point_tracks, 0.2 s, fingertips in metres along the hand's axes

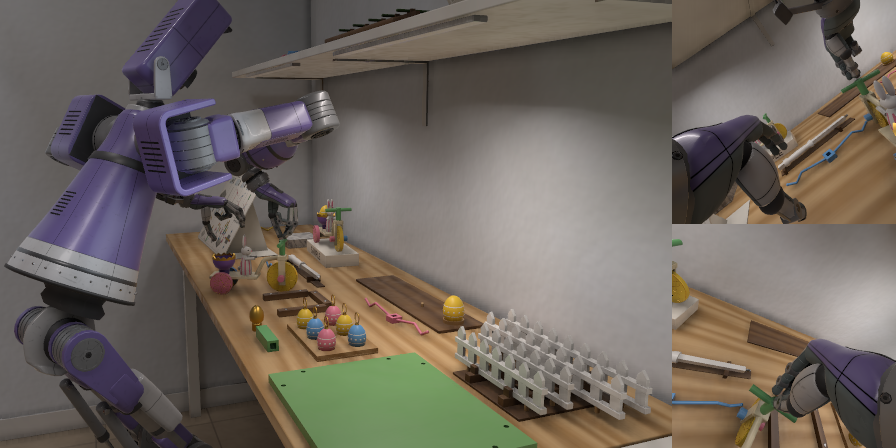R -142 23 1713, 0 99 17, 100 1 -8, 0, tips 15 39 125, 24 53 126, 7 53 126, -10 40 66. L -323 18 1904, 41 88 24, -89 45 -12, 75, tips 15 -1 124, 24 -92 125, 7 -92 125, -10 -40 66. Base. Camera 476, 0 -99 -17
0: (281.2, 187.2, 1.693)
1: (278.3, 231.7, 1.714)
2: (285.7, 231.8, 1.712)
3 thumb: (0.015, 0.039, 0.125)
4 index: (0.024, 0.053, 0.126)
5 middle: (0.007, 0.053, 0.126)
6 ring: (-0.010, 0.040, 0.066)
10: (208.0, 193.2, 1.876)
11: (211.9, 236.3, 1.898)
12: (241.0, 221.9, 1.910)
13 thumb: (0.015, -0.001, 0.124)
14 index: (0.024, -0.092, 0.125)
15 middle: (0.007, -0.092, 0.125)
16 ring: (-0.010, -0.040, 0.066)
base: (0.000, 0.000, 0.000)

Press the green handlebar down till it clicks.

0: (281.2, 189.1, 1.694)
1: (278.4, 233.5, 1.715)
2: (285.7, 233.6, 1.713)
3 thumb: (0.015, 0.041, 0.124)
4 index: (0.024, 0.050, 0.126)
5 middle: (0.007, 0.051, 0.125)
6 ring: (-0.010, 0.041, 0.065)
10: (208.0, 193.2, 1.876)
11: (212.0, 236.3, 1.898)
12: (241.0, 222.0, 1.910)
13 thumb: (0.015, -0.002, 0.124)
14 index: (0.024, -0.091, 0.125)
15 middle: (0.006, -0.092, 0.125)
